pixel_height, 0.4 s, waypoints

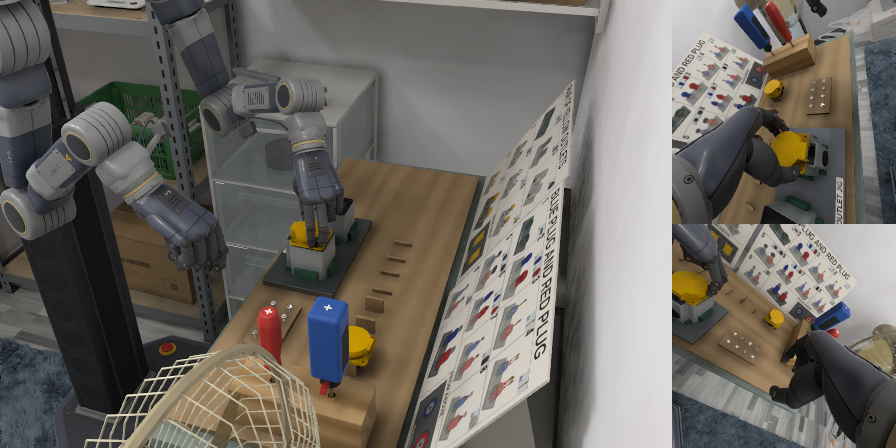R -212 569 747, 0 100 0, 95 0 -32, 26, tips 15 18 124, 15 75 125, 6 43 74, -10 41 66, -21 39 60. L -53 633 935, -1 100 0, -28 0 96, 53, tips 15 -13 124, 24 -80 125, 6 -81 125, -10 -40 63, -21 -40 56. Base. Camera 743, -1 55 83, 100 1 0

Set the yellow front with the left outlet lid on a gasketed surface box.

R198265174500500500501t500500500i500500500m500500500r500500500l500500500 L311227113500500500485t501492499i500506499m500505499r500500496l500500497 B500500500
